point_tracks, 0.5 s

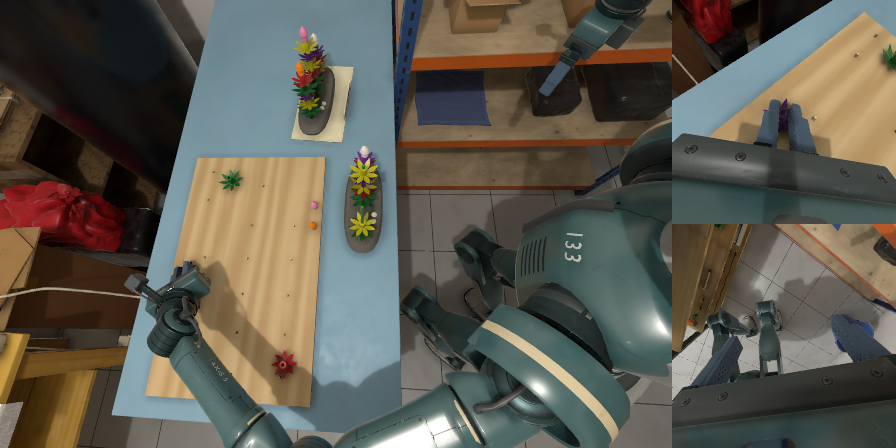R 444 -296 576, 8 33 94, 73 -66 17, 110. L -347 104 681, -36 -38 85, 84 -54 11, 13. Base. Camera 681, -9 -33 -94
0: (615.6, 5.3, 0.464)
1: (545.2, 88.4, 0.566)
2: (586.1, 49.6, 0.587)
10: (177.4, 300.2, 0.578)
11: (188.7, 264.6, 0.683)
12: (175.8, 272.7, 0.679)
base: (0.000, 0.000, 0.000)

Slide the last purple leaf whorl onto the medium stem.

10: (173.3, 297.6, 0.523)
11: (189.1, 258.6, 0.627)
12: (180.0, 262.9, 0.626)
